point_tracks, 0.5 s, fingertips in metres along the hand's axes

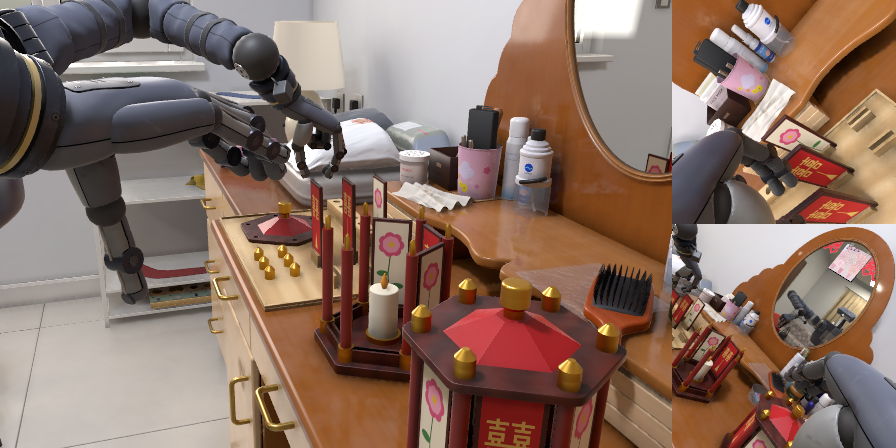R -96 -3 436, 30 69 66, 53 -69 49, 96, tips 15 -12 123, 21 106 124, 4 106 125, -13 107 122, -28 104 102. L -33 -94 1136, -6 88 48, -95 10 -30, 24, tips 15 -27 125, 23 -66 126, 6 -66 125, -10 -40 66, -22 -39 60. Base. Camera 462, 1 -95 -32
0: (94.0, 65.6, 0.357)
1: (131.9, 282.3, 0.408)
2: (243.6, 162.1, 0.465)
3 thumb: (0.015, -0.012, 0.123)
4 index: (0.021, 0.106, 0.124)
5 middle: (0.004, 0.106, 0.125)
6 ring: (-0.013, 0.107, 0.122)
7 little: (-0.028, 0.104, 0.102)
10: (319.3, 102.1, 1.079)
11: (303.7, 169.7, 1.130)
12: (327.9, 167.8, 1.143)
13 thumb: (0.015, -0.027, 0.125)
14 index: (0.023, -0.066, 0.126)
15 middle: (0.006, -0.066, 0.125)
16 ring: (-0.010, -0.040, 0.066)
17 little: (-0.022, -0.039, 0.060)
base: (0.000, 0.000, 0.000)

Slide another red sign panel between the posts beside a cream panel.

0: (95.7, 67.2, 0.357)
1: (133.1, 283.8, 0.408)
2: (244.9, 163.4, 0.464)
10: (319.2, 104.8, 1.082)
11: (303.5, 171.9, 1.132)
12: (327.6, 170.1, 1.146)
17 little: (-0.021, -0.040, 0.060)
